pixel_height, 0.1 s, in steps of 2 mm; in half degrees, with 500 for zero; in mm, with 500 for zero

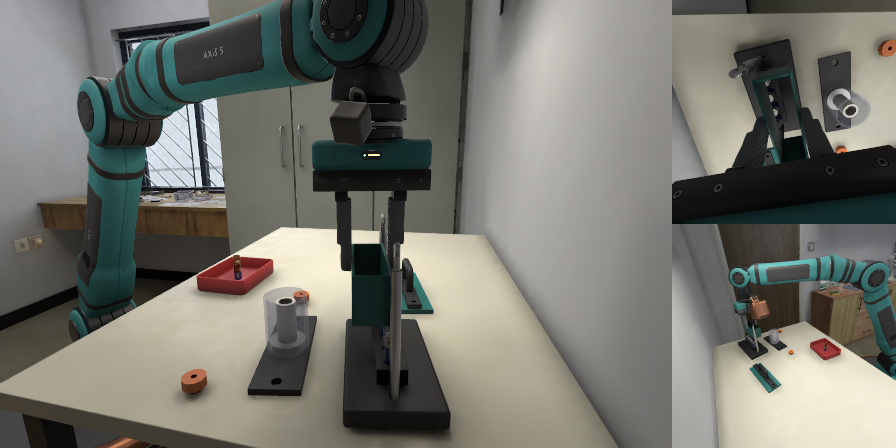R 33 114 349, 0 100 0, -100 0 4, 38. Camera 1090, 0 22 98, 100 2 0

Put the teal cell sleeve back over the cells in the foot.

R387276477500500500496
